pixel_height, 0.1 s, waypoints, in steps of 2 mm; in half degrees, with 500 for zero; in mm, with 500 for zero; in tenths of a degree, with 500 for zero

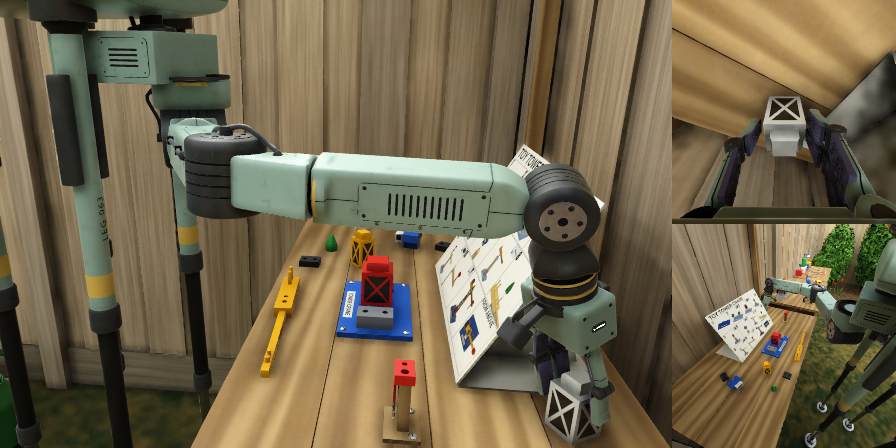R 286 378 532, 27 96 11, -38 0 92, 57. Base. Camera 1173, 0 31 95, 100 -1 0

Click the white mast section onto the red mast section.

R574394395500501500501 B500499500
